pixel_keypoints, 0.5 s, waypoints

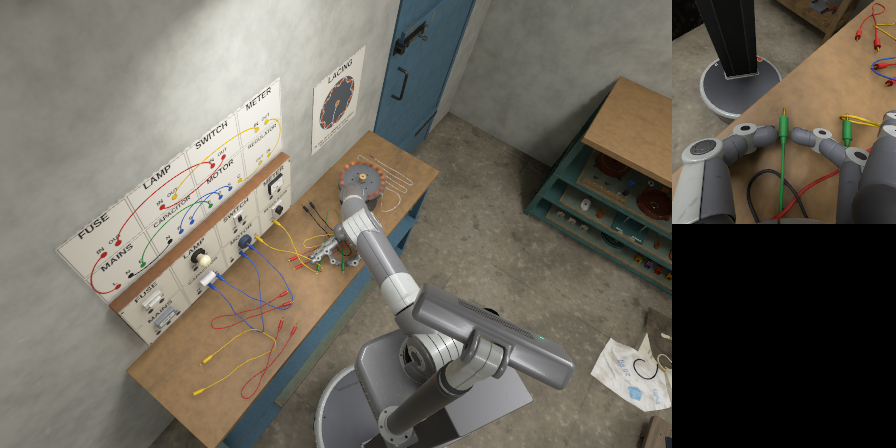R 27 162 1735, -14 97 18, -98 -10 -18, 16, tips 0 -21 158, 30 125 157, 0 19 160, -30 125 157. Base. Camera 2381, 7 -53 -85

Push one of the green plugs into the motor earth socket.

R510516500508560500502559501t500505500i500500500m500495500r500500499 B500500500
